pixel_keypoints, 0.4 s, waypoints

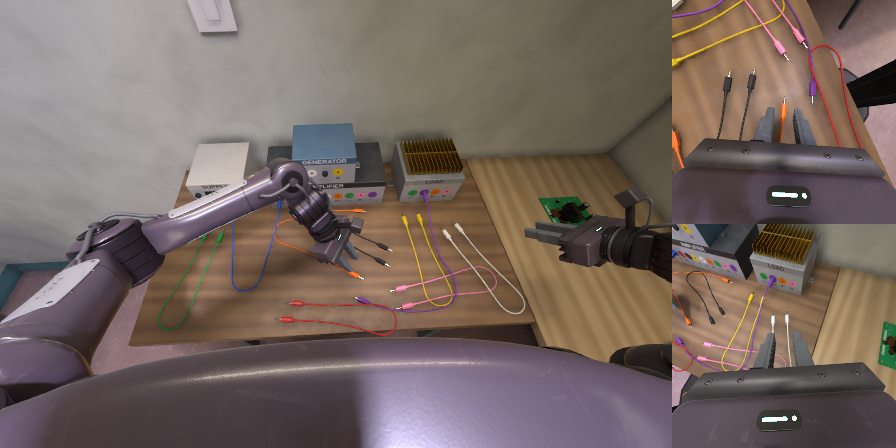R 435 13 565, -34 -17 93, 88 -40 25, 24. L 38 96 666, 46 64 62, -43 77 -48, 26. Base. Camera 1476, 0 -53 -85

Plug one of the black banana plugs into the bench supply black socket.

R771527501 L514487496530546494537525493 B500500500
